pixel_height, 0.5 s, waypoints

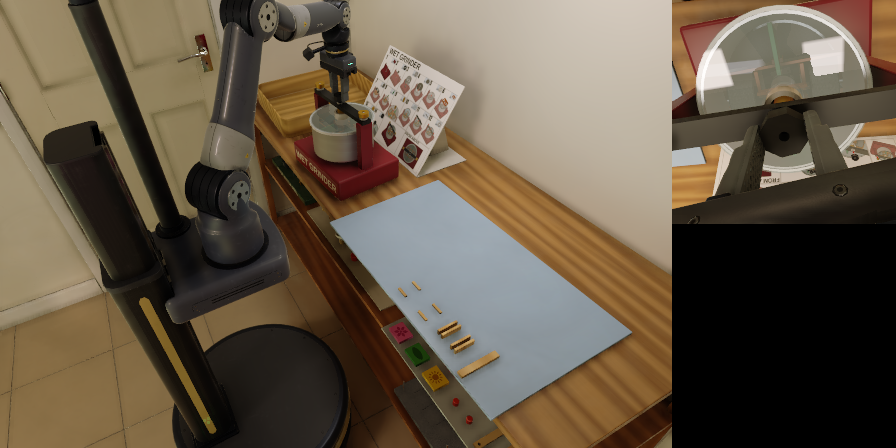R -30 580 1264, 0 100 0, -62 0 79, 36. Base. Camera 841, -5 65 76, 100 7 0

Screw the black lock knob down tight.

R339093262500624500464
